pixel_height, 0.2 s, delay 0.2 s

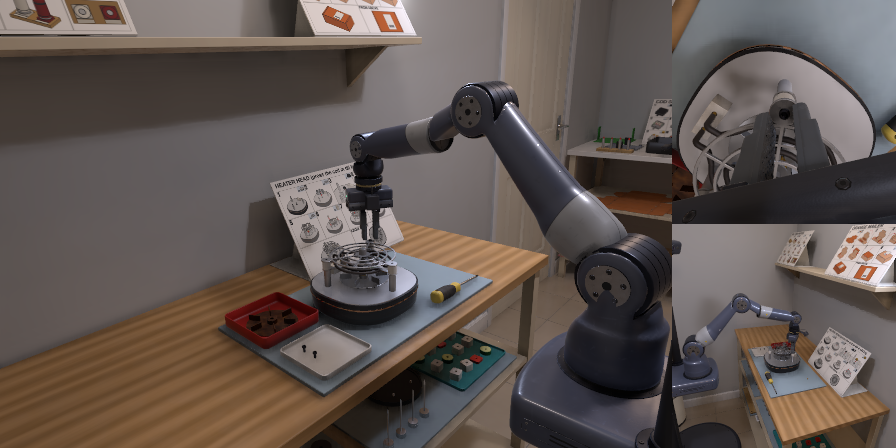R 65 414 1156, 0 100 1, 99 0 16, 18. Base. Camera 571, -2 31 95, 100 5 0

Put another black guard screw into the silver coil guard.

R365229179500494500500 B500500500
